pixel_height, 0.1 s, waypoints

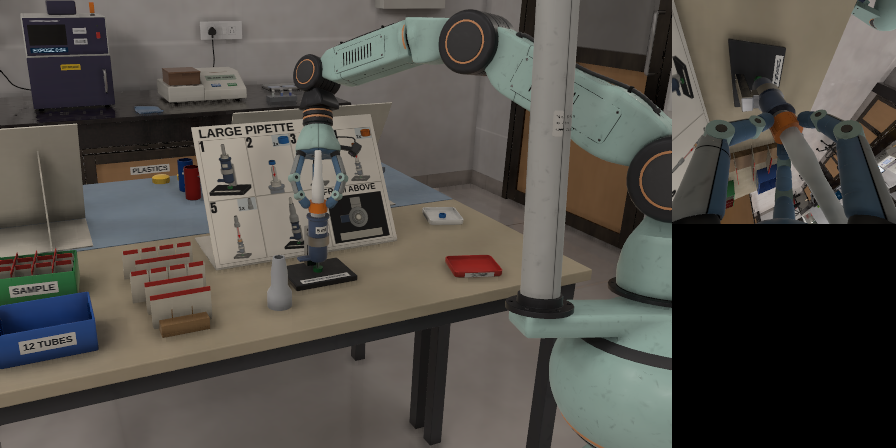R -30 400 1209, 2 89 -46, 5 -46 -88, 33, tips 0 -22 146, 22 14 147, -22 13 147. Base. Camera 555, 0 35 94, 100 -1 0

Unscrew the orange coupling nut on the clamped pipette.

R316201155500459500485t500504499i490495496m512497496 B501500500
